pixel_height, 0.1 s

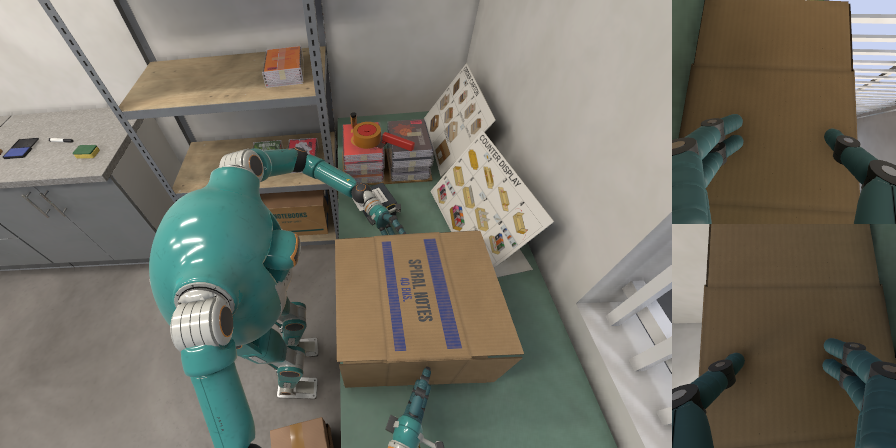R 135 876 214, 45 6 89, 0 100 -7, 80, tips 0 -49 145, 12 48 147, -12 48 147. L 129 876 625, 47 5 -88, 0 -100 -6, 83, tips 0 50 146, 12 -50 147, -12 -50 146. Base. Camera 1015, -7 78 63, 100 9 0

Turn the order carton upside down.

R423379138500500500501t500500500i500500500m500500500 L400242139500500500499t500500500i500500500m500500500 B500500500
